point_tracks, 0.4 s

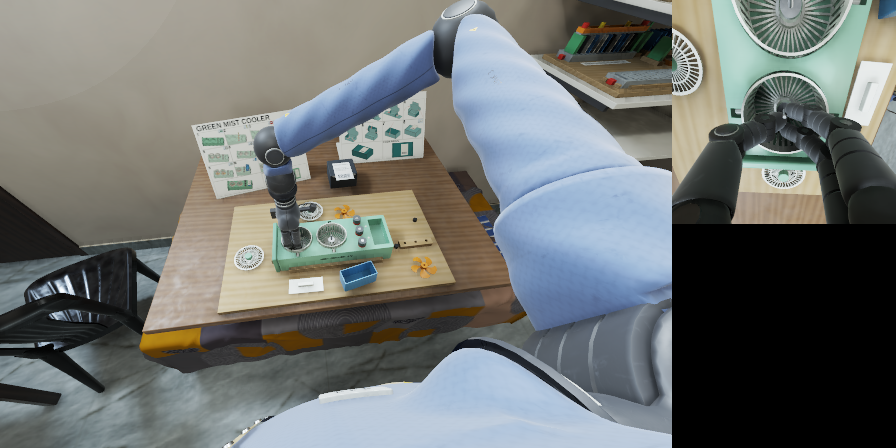R -141 52 867, 1 64 77, 12 76 -63, 0, tips 0 -8 175, 15 10 177, -15 6 177. Base. Head -18 50. Camera 1587, 0 -64 -77
0: (287.8, 215.0, 0.775)
1: (293.0, 236.2, 0.873)
2: (293.1, 241.0, 0.861)
3: (0.000, -0.008, 0.175)
4: (0.015, 0.010, 0.177)
5: (-0.015, 0.006, 0.177)
base: (0.000, 0.000, 0.000)
head: (-0.307, 0.867)

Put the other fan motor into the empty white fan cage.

0: (288.3, 213.3, 0.768)
1: (293.3, 233.9, 0.869)
2: (293.4, 241.2, 0.850)
3: (0.000, -0.017, 0.176)
4: (0.015, 0.018, 0.177)
5: (-0.015, 0.017, 0.177)
head: (-0.309, 0.867)
